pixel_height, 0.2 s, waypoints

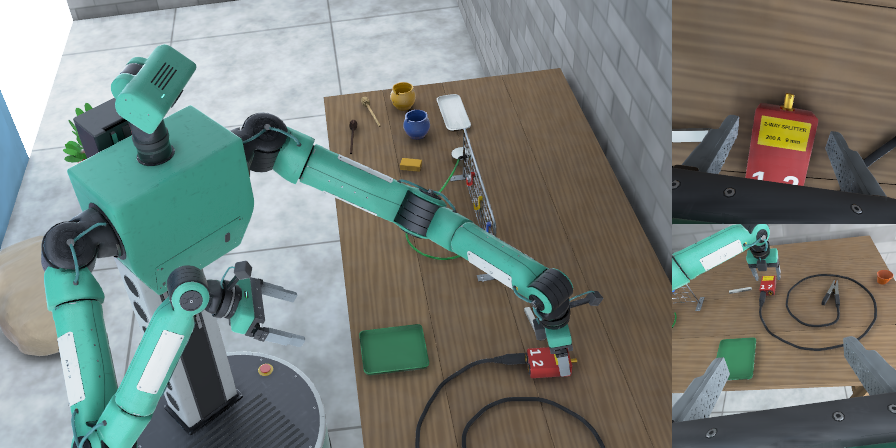R -196 1196 1093, 83 55 11, 16 -5 -99, 110. L 349 1518 1229, 18 98 1, 0 1 -100, 84. Camera 1562, -6 66 75, 100 10 0

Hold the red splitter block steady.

R292317367500500500500 L560357028500500500492
